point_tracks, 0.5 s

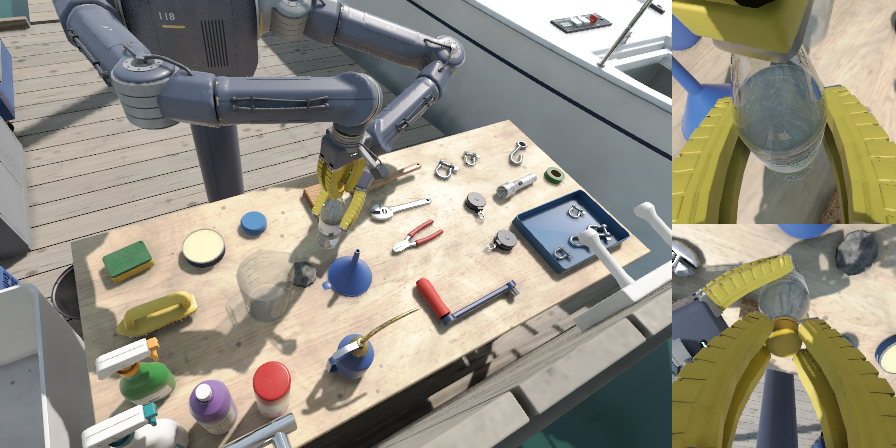R 4 -81 851, -12 58 80, -79 44 -44, 18. L -15 -7 938, -47 88 -9, -88 -44 19, 57. Camera 1748, 12 -58 -80
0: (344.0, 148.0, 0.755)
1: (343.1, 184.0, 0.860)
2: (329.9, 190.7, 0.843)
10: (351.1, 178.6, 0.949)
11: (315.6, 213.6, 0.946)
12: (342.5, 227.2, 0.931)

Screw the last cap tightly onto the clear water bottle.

0: (344.0, 148.4, 0.756)
1: (343.1, 188.2, 0.854)
2: (330.1, 187.1, 0.851)
10: (351.2, 178.5, 0.949)
11: (316.6, 214.0, 0.945)
12: (341.9, 226.8, 0.931)
